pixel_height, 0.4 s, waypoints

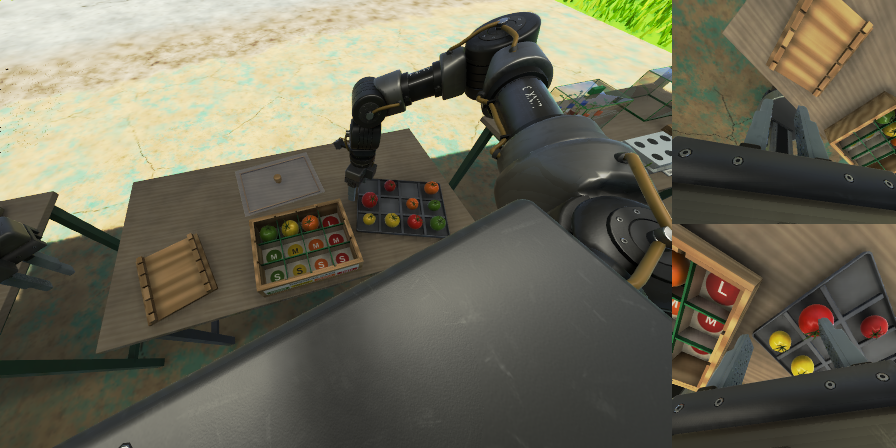R 71 574 475, 0 100 0, 48 0 88, 76. L -518 403 125, 0 100 0, 63 0 78, 26. Base. Head -28 59. Camera 710, 0 86 51, 100 0 0

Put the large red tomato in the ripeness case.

R372183125500500500500 L052275307 B500500500
